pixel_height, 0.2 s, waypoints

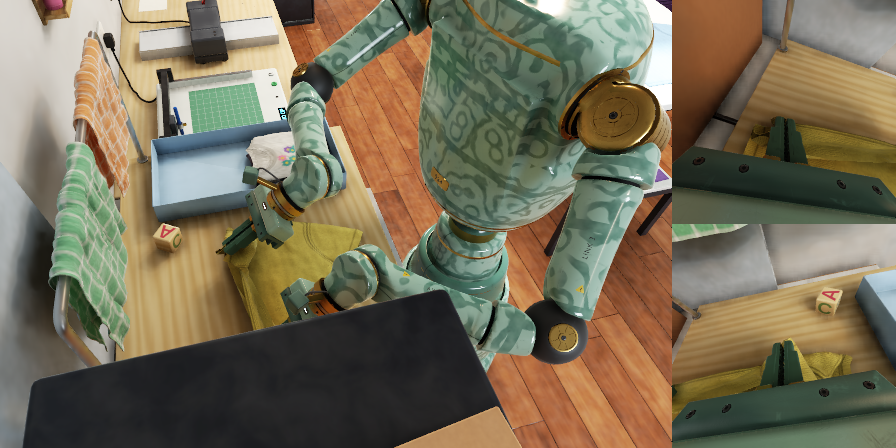R -187 723 555, -76 59 -27, -33 1 94, 4. L -103 753 364, -71 64 -29, -38 0 93, 3. Base. Camera 795, 1 76 64, 100 -1 0

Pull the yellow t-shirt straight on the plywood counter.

R233247063501501499496 L269349040500500501498 B500500500
